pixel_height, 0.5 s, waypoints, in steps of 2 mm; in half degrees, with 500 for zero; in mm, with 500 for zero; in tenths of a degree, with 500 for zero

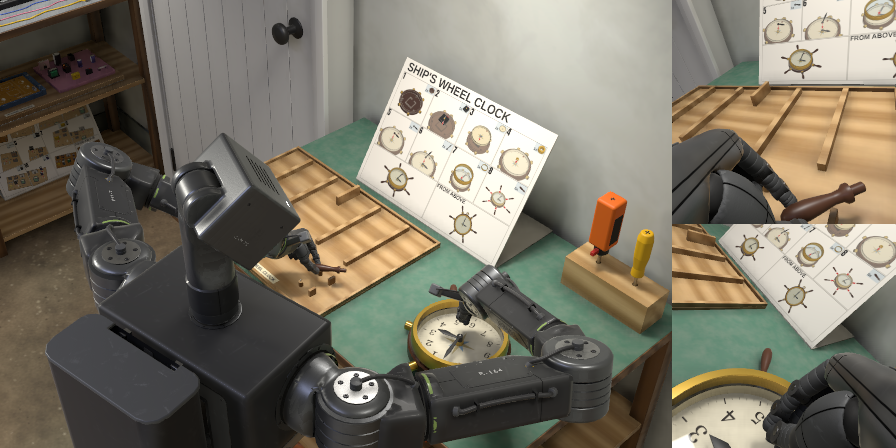R 224 1192 1203, -19 98 8, 34 -1 94, 0, tips 14 41 103, 20 45 105, 5 36 102, -9 36 47, -18 35 43. L -48 1204 1368, 47 88 -5, -12 0 -99, 4, tips 13 -26 104, 13 -49 106, 6 -37 55, -8 -35 48, -18 -34 44. Base. Camera 2054, 0 63 78, 100 1 0

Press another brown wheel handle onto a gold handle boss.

R461321427499500500501t501513494i498492497m500498499r500500500l500500500 L366298417500541499496t501493498i501508498m500500501r500500500l500500501
